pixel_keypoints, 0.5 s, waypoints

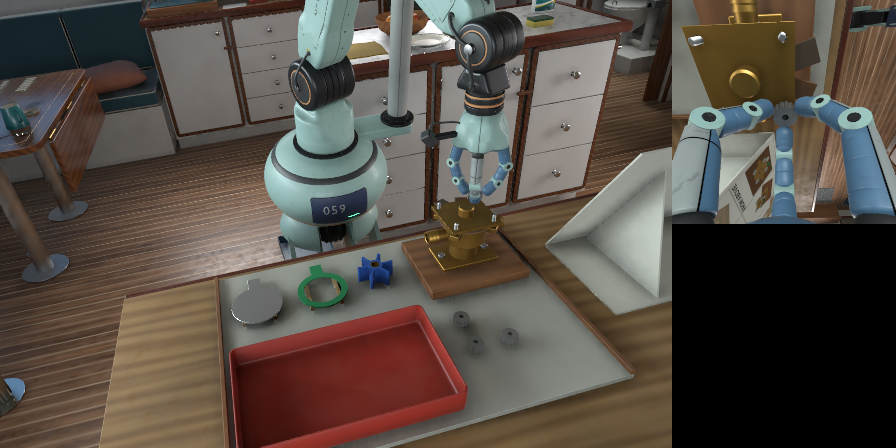R 245 -59 852, 9 82 57, 31 -56 76, 25, tips 0 -20 145, 19 9 146, -17 10 145. Base. Camera 593, -8 -82 -56

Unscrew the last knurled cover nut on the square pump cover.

R644350498625449515652442481t500497501i501502500m498501501
